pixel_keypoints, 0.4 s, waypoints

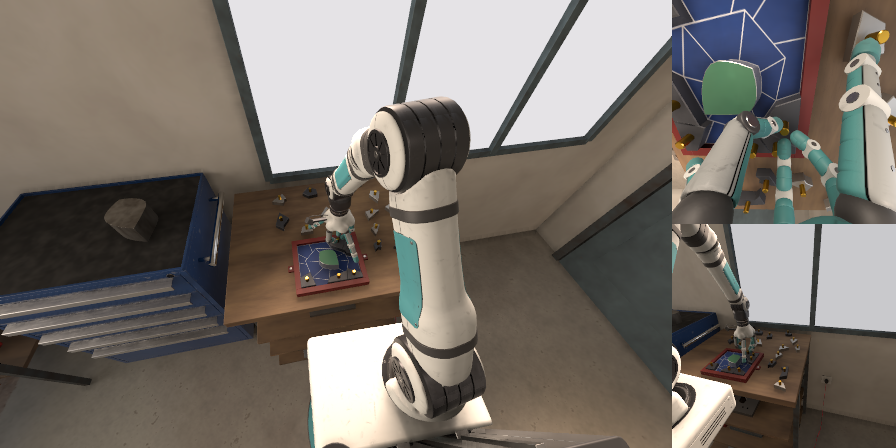R 8 48 906, -1 61 79, 66 -59 47, 16, tips 0 -16 146, 104 -34 137, 9 13 146, -9 13 147, -110 -36 132. Base. Camera 804, 0 -62 -79

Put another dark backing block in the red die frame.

R501460525497499518503487526t500500500i510496491m500500500r500500499l498499498 B500500500
